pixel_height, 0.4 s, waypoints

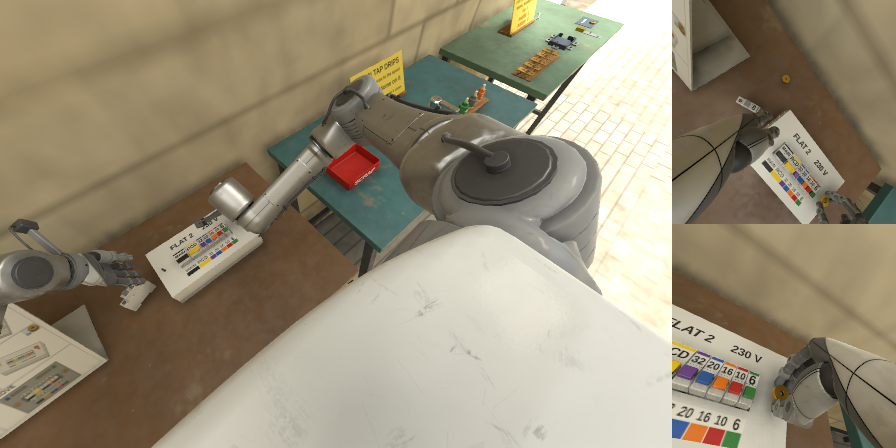R -304 681 443, -1 100 -1, -50 1 87, 17, tips 16 34 134, 26 67 135, 7 67 134, -11 45 61. L -448 565 284, 54 45 71, 53 -84 13, 40, tips 30 -104 101, 29 -155 104, 5 -166 111, -19 -156 105. Base. Head -43 58. Camera 759, 0 85 52, 100 0 0

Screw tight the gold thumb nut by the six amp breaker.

R235216077501597499485t501515495i498492497m499495498r500501499 L146246194501500501501t500500500i500500500m500501501r500500500 B500500500 E498500
